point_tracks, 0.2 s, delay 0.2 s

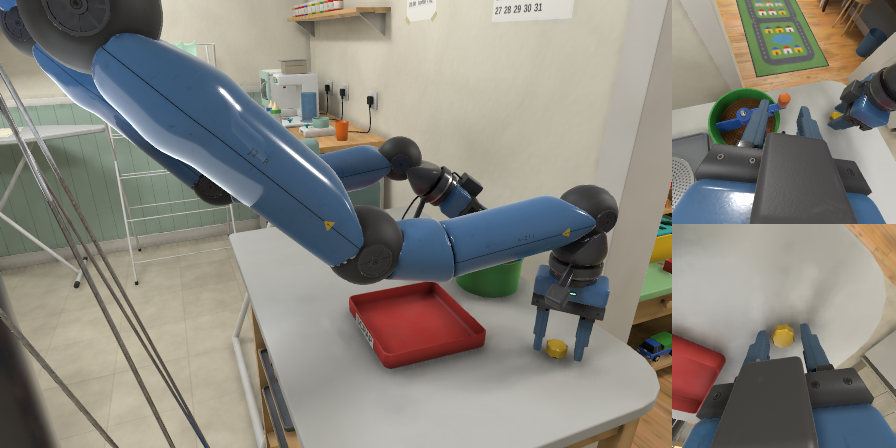R 349 189 706, 2 92 39, 88 17 -44, 46. L 291 10 809, 82 55 17, -7 39 -92, 42. Base. Camera 476, -2 -92 -39
0: (571.4, 276.6, 0.659)
1: (534.7, 337.7, 0.720)
2: (581.1, 349.7, 0.691)
10: (445.1, 191.4, 0.789)
11: (501.7, 235.9, 0.781)
12: (492.6, 222.1, 0.838)
base: (0.000, 0.000, 0.000)

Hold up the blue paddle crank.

0: (576.5, 252.2, 0.644)
1: (538.6, 316.8, 0.705)
2: (586.2, 328.1, 0.676)
10: (460.2, 203.6, 0.796)
11: (516.5, 247.8, 0.788)
12: (506.4, 233.4, 0.845)
